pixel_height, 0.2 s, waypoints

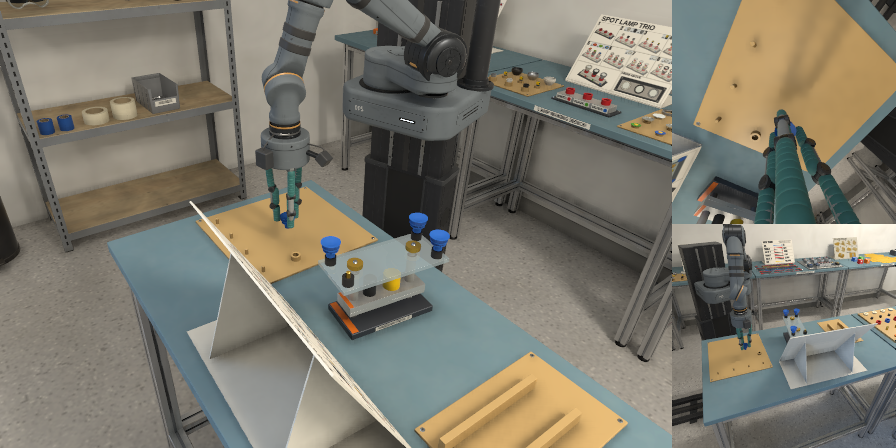R -97 614 996, -1 100 0, -35 0 94, 33. Base. Camera 678, 1 54 84, 100 -2 0

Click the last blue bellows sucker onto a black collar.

R292213091500500499498 B500500500
